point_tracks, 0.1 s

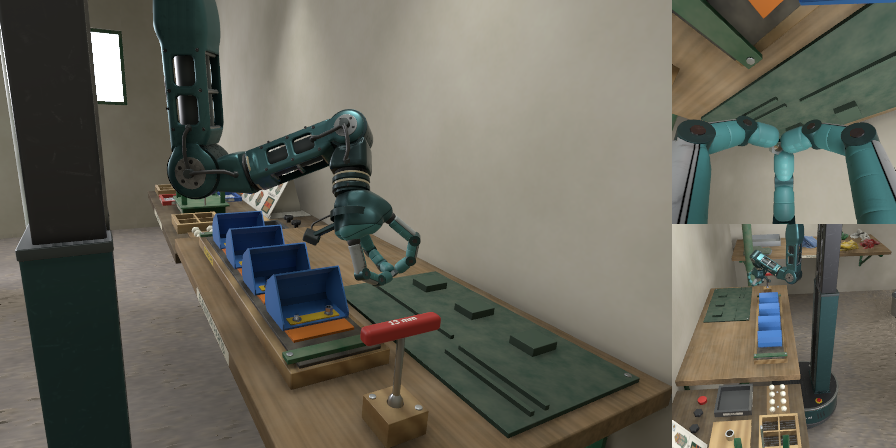R 95 86 703, 48 85 22, 57 -49 65, 7, tips 0 -14 137, 5 3 135, -14 8 136. Base. Camera 1242, 4 -97 -26
0: (358.3, 212.7, 0.677)
1: (388.7, 280.0, 0.694)
2: (396.8, 270.4, 0.712)
3: (0.000, -0.014, 0.137)
4: (0.005, 0.003, 0.135)
5: (-0.014, 0.008, 0.136)
base: (0.000, 0.000, 0.000)

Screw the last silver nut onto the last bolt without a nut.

0: (354.9, 210.8, 0.663)
1: (367.0, 282.0, 0.695)
2: (370.9, 275.9, 0.711)
3: (0.000, -0.012, 0.136)
4: (0.002, 0.003, 0.134)
5: (-0.009, 0.006, 0.133)
